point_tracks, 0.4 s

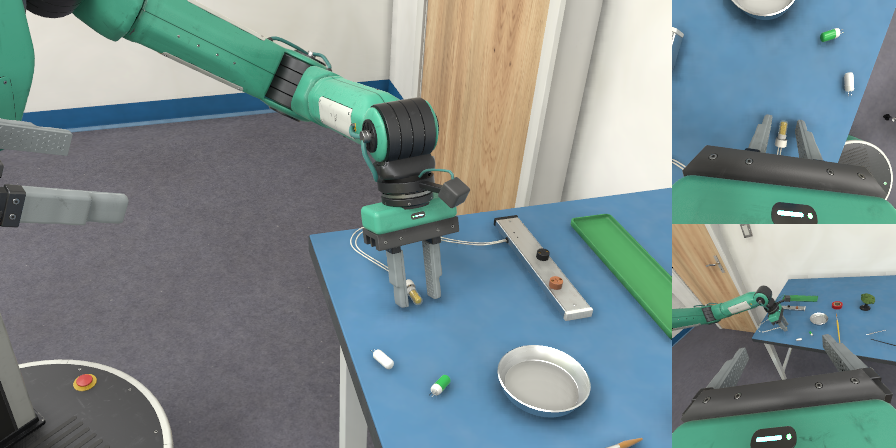R -196 -40 552, 74 5 67, 58 47 -67, 110. L 104 87 920, 13 96 26, -92 21 -32, 35. Camera 610, 0 -82 -57
0: (-101.4, 153.8, 0.472)
1: (51.4, 138.1, 0.596)
2: (109.6, 209.8, 0.509)
10: (406.9, 200.2, 0.889)
11: (396.9, 296.4, 0.911)
12: (435.5, 285.9, 0.929)

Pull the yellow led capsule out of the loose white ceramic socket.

0: (-101.4, 154.2, 0.472)
1: (51.5, 138.3, 0.596)
2: (109.8, 209.9, 0.509)
10: (407.6, 201.3, 0.890)
11: (401.0, 296.4, 0.914)
12: (432.5, 287.9, 0.928)
